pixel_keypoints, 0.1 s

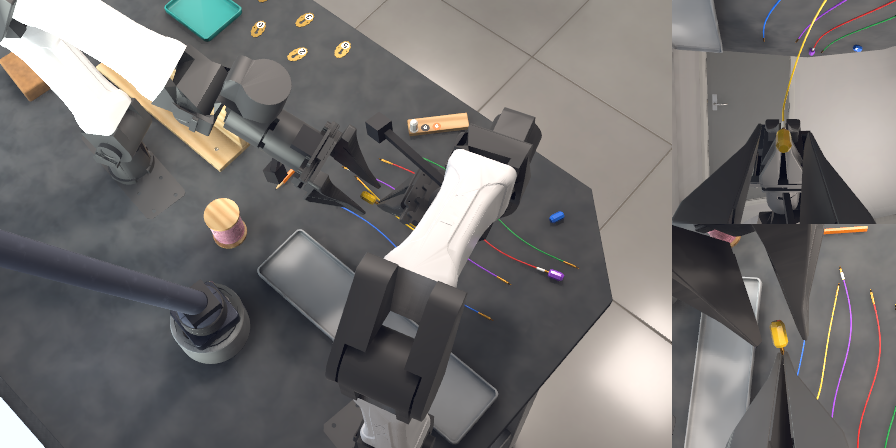R 63 -25 1061, -40 18 90, 47 -80 37, 2. L 37 -36 1071, 85 52 8, 50 -85 18, 36. Camera 1073, -9 -45 -89

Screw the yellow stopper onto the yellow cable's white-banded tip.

R596437500545477501551461499 L447383501534436510520479492
